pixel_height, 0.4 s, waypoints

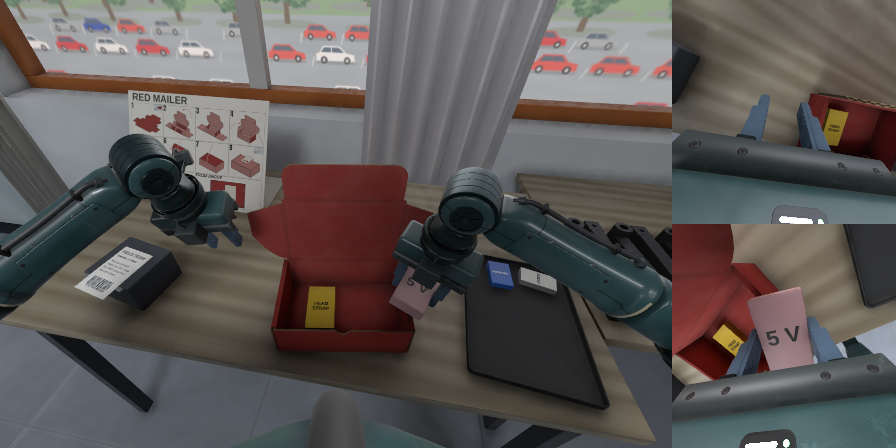R 135 413 306, -10 99 14, 84 16 -52, 56. L -202 378 387, 13 93 35, 99 -13 -2, 36. Base. Head 0 41. Camera 534, 0 66 75, 100 0 0

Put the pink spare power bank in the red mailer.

R366276115503441481497 L224239156500500500500 B500500500 E499500
